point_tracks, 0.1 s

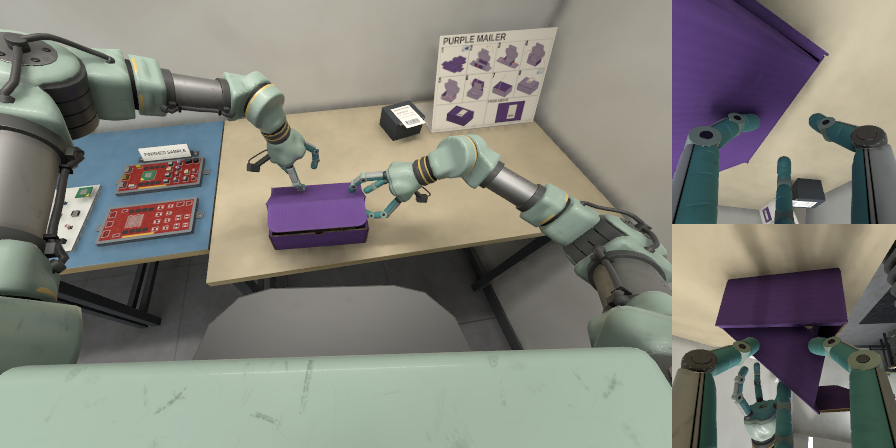R 70 -69 642, -74 27 61, -40 55 -73, 64, tips 0 -40 147, 34 20 146, -34 20 146. L -94 -136 682, 21 39 89, -89 -30 34, 63, tips 0 40 147, 34 -20 147, -34 -20 147. Base. Head -2 57. Camera 631, 0 -53 -85
0: (405.5, 177.9, 0.569)
1: (367.5, 188.5, 0.673)
2: (356.9, 203.9, 0.612)
3: (0.000, -0.040, 0.147)
4: (0.034, 0.020, 0.146)
5: (-0.034, 0.020, 0.146)
10: (282.8, 142.6, 0.574)
11: (287.6, 169.2, 0.696)
12: (313.6, 176.3, 0.668)
13: (0.000, 0.040, 0.147)
14: (0.034, -0.020, 0.147)
15: (-0.034, -0.020, 0.147)
base: (0.000, 0.000, 0.000)
head: (-0.028, 1.002)

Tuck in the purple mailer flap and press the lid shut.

0: (414.9, 173.6, 0.558)
1: (376.1, 183.6, 0.669)
2: (364.0, 202.8, 0.596)
3: (0.000, -0.052, 0.147)
4: (0.046, 0.028, 0.146)
5: (-0.044, 0.028, 0.146)
10: (282.7, 142.6, 0.575)
11: (287.3, 169.2, 0.696)
12: (313.7, 176.4, 0.668)
13: (0.000, 0.041, 0.147)
14: (0.035, -0.020, 0.146)
